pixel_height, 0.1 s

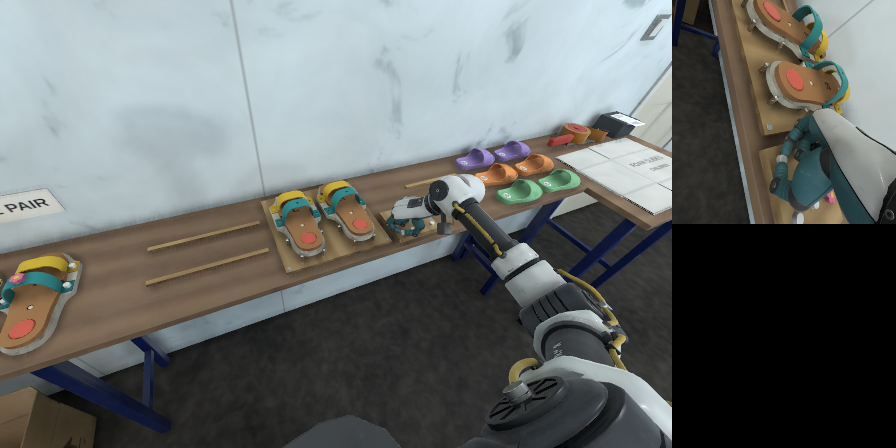R 212 578 554, 5 99 13, -93 0 37, 3, tips 18 31 106, 20 54 107, 6 43 71, -10 40 63, -21 39 57. Base. Head -30 40. Camera 583, 3 71 71, 100 -4 0

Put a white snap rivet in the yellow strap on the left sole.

R400232002500500500497t500502499i500497499m500500498r500500498l501501497 B500500500 E501500
